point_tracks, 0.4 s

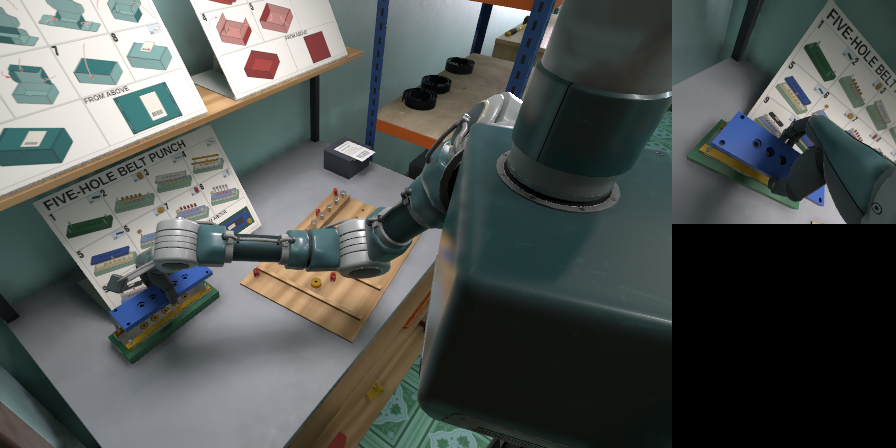R -359 137 808, -5 74 67, -76 -46 45, 52, tips 14 13 124, 24 80 125, 7 80 125, -10 42 56, -22 42 51. Base. Camera 736, 3 -75 -66
0: (145.7, 248.8, 0.727)
1: (171.4, 298.7, 0.792)
2: (151.9, 280.0, 0.824)
3: (0.014, 0.013, 0.124)
4: (0.024, 0.080, 0.125)
5: (0.007, 0.080, 0.125)
6: (-0.010, 0.042, 0.056)
7: (-0.022, 0.042, 0.051)
base: (0.000, 0.000, 0.000)

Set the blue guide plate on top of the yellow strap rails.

0: (140.2, 253.7, 0.728)
1: (164.5, 301.0, 0.795)
2: (148.4, 286.6, 0.820)
3: (0.018, 0.047, 0.116)
4: (0.022, 0.062, 0.122)
5: (0.006, 0.063, 0.120)
6: (-0.011, 0.042, 0.057)
7: (-0.021, 0.041, 0.052)
